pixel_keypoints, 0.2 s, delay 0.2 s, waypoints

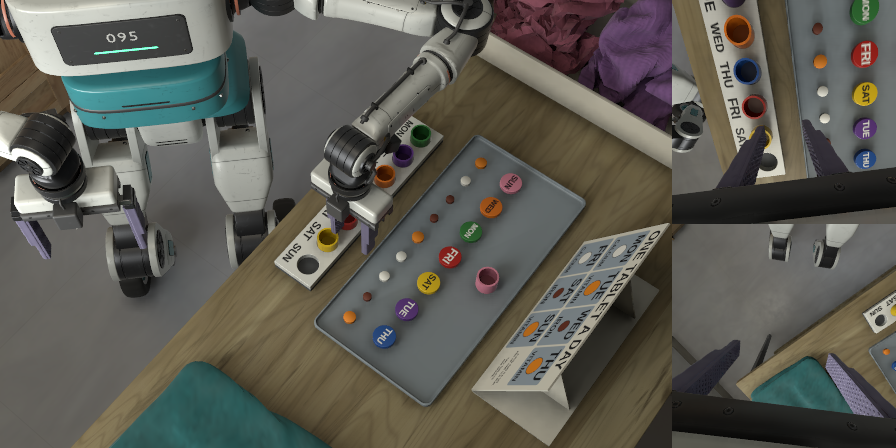R -350 28 1457, 3 48 88, 99 -11 3, 128. L 28 19 1695, 3 48 87, 78 53 -32, 54. Base. Camera 1562, -3 -48 -88

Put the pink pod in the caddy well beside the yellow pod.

R238465500 L573486492588555493553519493 B500500500
